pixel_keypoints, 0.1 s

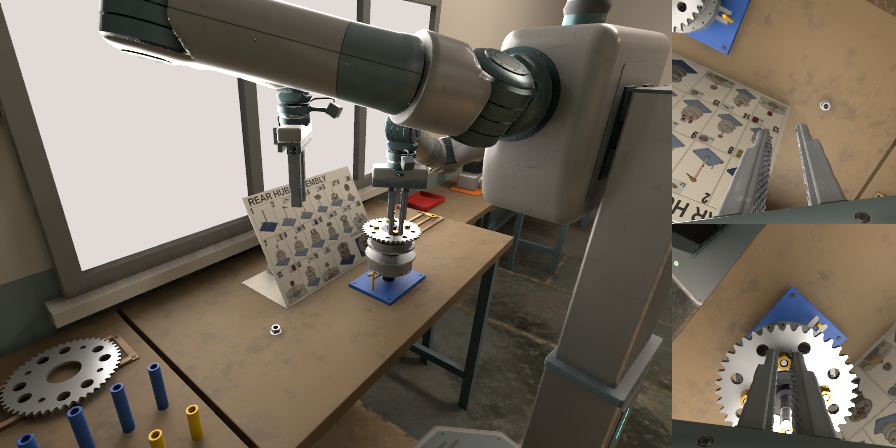R 153 14 964, 0 92 40, -99 -5 12, 13. L -84 -56 839, 0 92 40, -11 40 -91, 27. Base. Camera 579, 1 -92 -40

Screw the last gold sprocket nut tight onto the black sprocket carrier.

R561440501568508500549506502 L460381500 B500500500
